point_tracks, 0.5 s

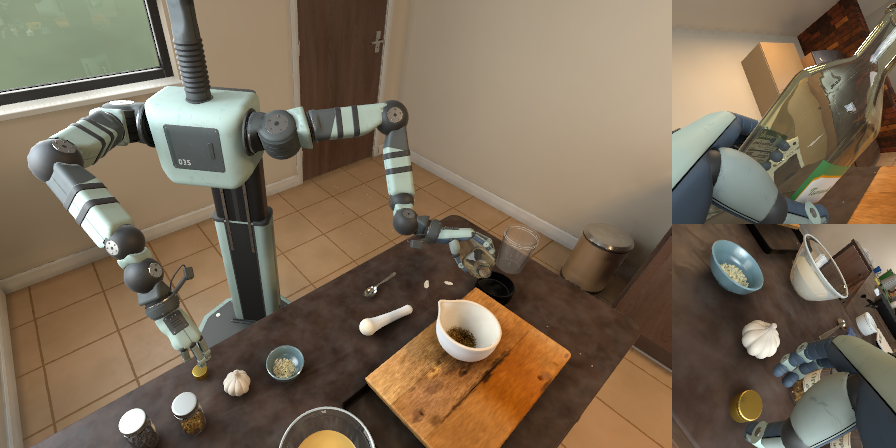R -302 275 801, -2 79 62, 74 43 -52, 45, tips 13 10 104, 20 67 105, 6 68 105, -8 34 54. L 352 92 922, 55 84 -4, -79 53 31, 55, tips 13 -5 105, 16 -74 105, 3 -72 106, -12 -73 103. Camera 794, 3 -78 -62
0: (181.4, 315.6, 0.727)
1: (186.4, 342.1, 0.818)
2: (202.8, 360.5, 0.784)
3: (0.013, 0.010, 0.104)
4: (0.020, 0.067, 0.105)
5: (0.006, 0.068, 0.105)
6: (-0.008, 0.034, 0.054)
10: (450.2, 219.6, 0.927)
11: (463.7, 267.7, 0.934)
12: (491.4, 252.4, 0.911)
13: (0.013, -0.005, 0.105)
14: (0.016, -0.074, 0.105)
15: (0.003, -0.072, 0.106)
16: (-0.012, -0.073, 0.103)

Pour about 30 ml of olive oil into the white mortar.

0: (173.9, 281.5, 0.743)
1: (179.6, 311.1, 0.834)
2: (195.5, 327.8, 0.800)
4: (0.020, 0.068, 0.105)
5: (0.005, 0.068, 0.105)
6: (-0.008, 0.034, 0.055)
10: (448.9, 227.2, 0.912)
11: (464.7, 270.0, 0.943)
12: (486.9, 259.9, 0.914)
13: (0.013, -0.034, 0.103)
14: (0.017, -0.049, 0.103)
15: (0.004, -0.059, 0.103)
16: (-0.011, -0.066, 0.102)
